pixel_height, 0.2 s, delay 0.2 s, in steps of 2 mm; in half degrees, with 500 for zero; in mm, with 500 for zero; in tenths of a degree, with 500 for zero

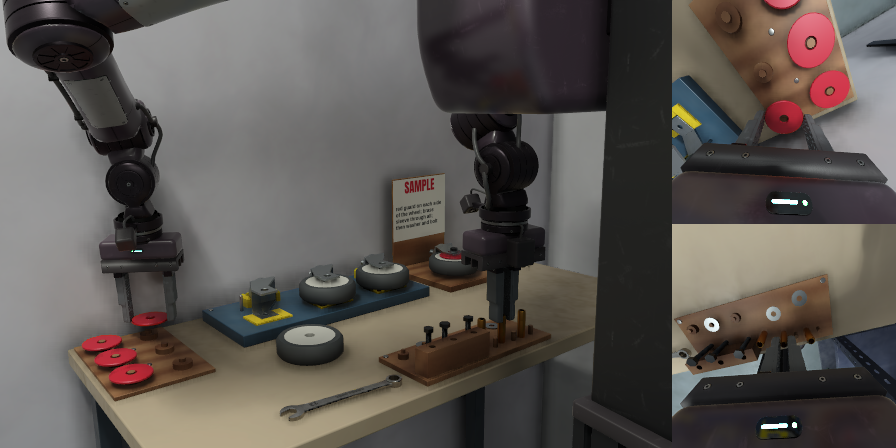R 228 308 851, 0 100 0, 90 0 43, 10. L -294 315 912, 0 100 8, -100 0 -1, 55. Base. Camera 1202, -1 20 98, 100 3 0

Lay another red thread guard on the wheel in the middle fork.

R501311447500500500490 L204280465501525500495 B500500500
